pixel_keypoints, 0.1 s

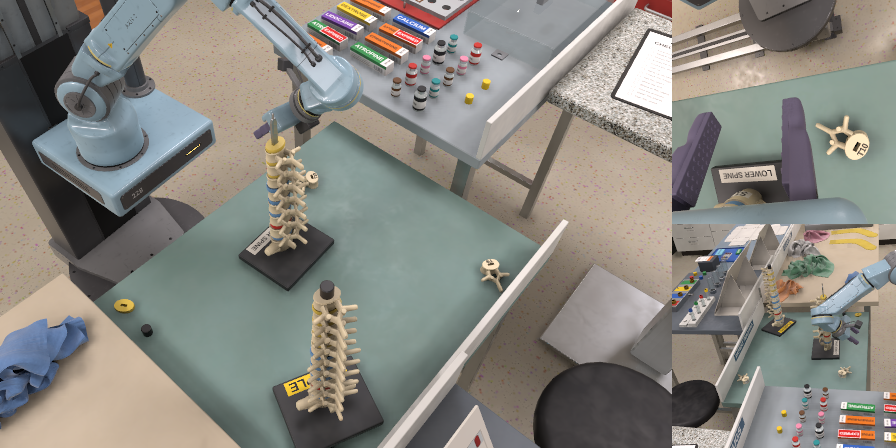R -118 -202 1186, -62 25 75, 61 -44 65, 47. Base. Camera 967, 2 -62 -78

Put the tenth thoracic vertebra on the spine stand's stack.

R495332537449380527464357528 B500500500
